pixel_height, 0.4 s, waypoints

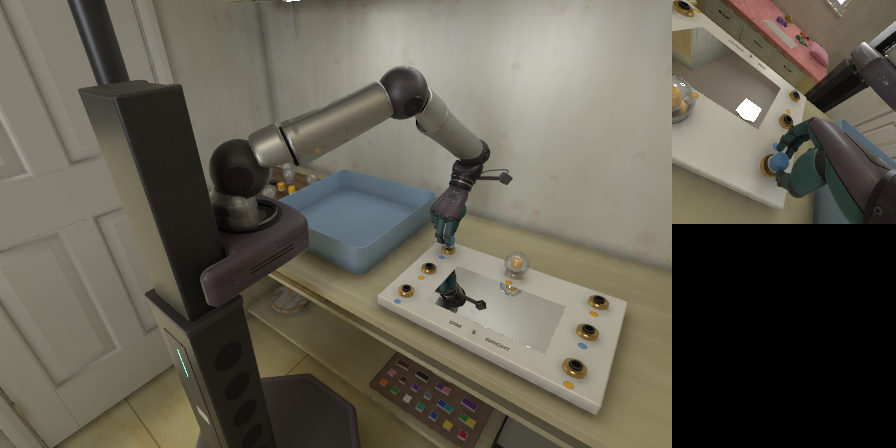R 281 534 830, 0 100 0, -69 0 -72, 22, tips 8 28 123, 24 68 125, 5 62 123, -10 43 56, -22 42 51. Base. Camera 606, -3 49 87, 100 5 0

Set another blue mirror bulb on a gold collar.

R449236077500439500513t507494501i500504501m501509502r500497508l501497506 B500500500
